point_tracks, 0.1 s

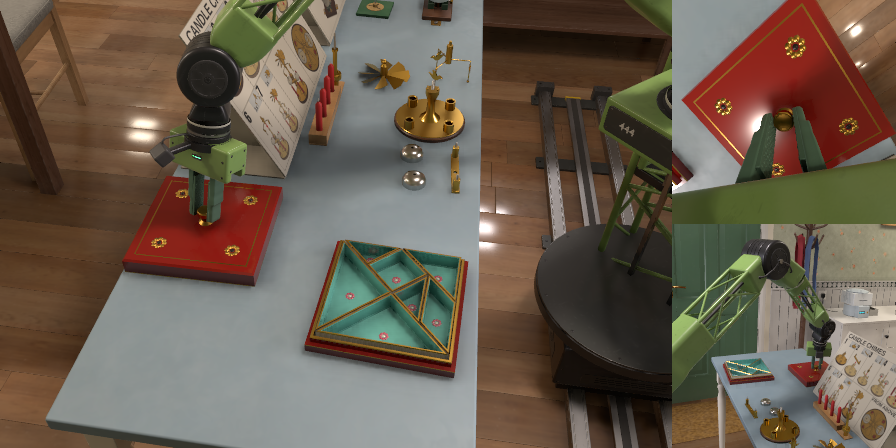R -207 -10 1082, -13 86 50, -85 -36 38, 23. Base. Camera 1574, -1 -72 -69
0: (206.8, 147.1, 1.022)
1: (214.3, 221.2, 1.074)
2: (193.2, 211.7, 1.090)
base: (0.000, 0.000, 0.000)

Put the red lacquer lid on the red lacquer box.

0: (206.6, 145.8, 1.020)
1: (208.4, 217.5, 1.076)
2: (198.5, 213.0, 1.084)
